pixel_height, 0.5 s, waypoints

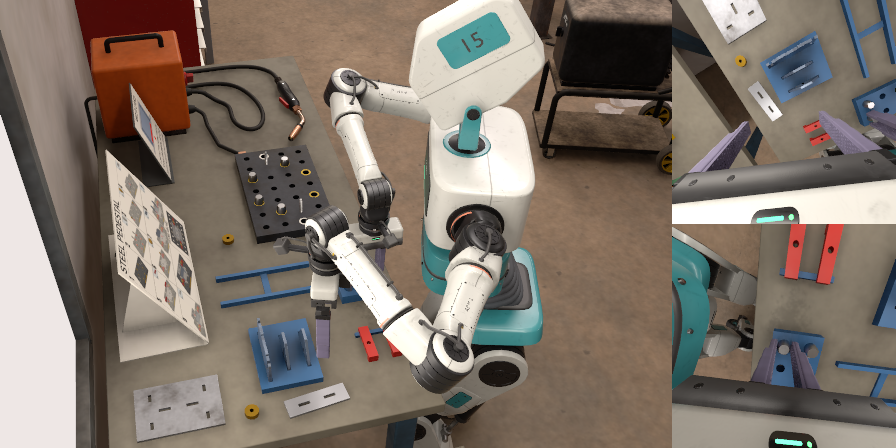R 101 1267 1233, 0 100 0, -97 0 -25, 26. L 0 1130 975, 0 100 0, 8 0 100, 128. Base. Camera 1308, 1 66 75, 100 -2 0

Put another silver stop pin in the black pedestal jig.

R368270067500500500484 B500500500
